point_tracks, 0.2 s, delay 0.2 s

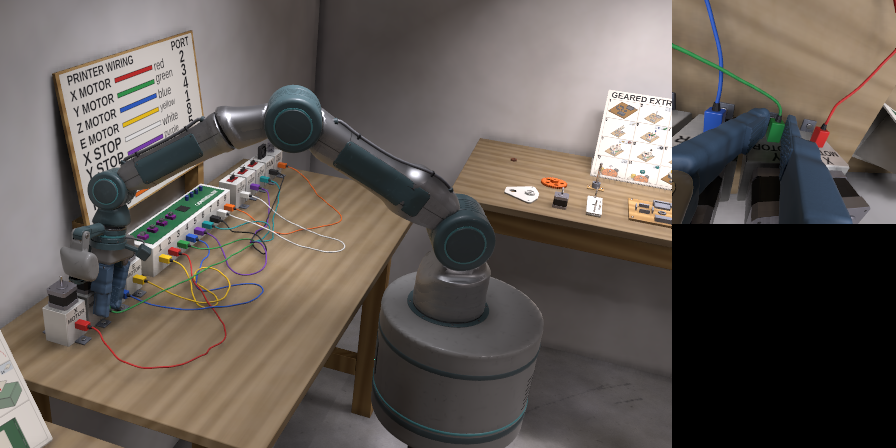R -467 171 1455, -15 96 22, -30 17 -94, 19. Base. Camera 1701, 7 -90 -43
0: (106.7, 251.0, 1.428)
1: (107.9, 305.5, 1.474)
2: (95.9, 311.0, 1.437)
base: (0.000, 0.000, 0.000)

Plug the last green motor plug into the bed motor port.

0: (110.3, 241.1, 1.421)
1: (111.8, 296.0, 1.467)
2: (99.2, 301.7, 1.427)
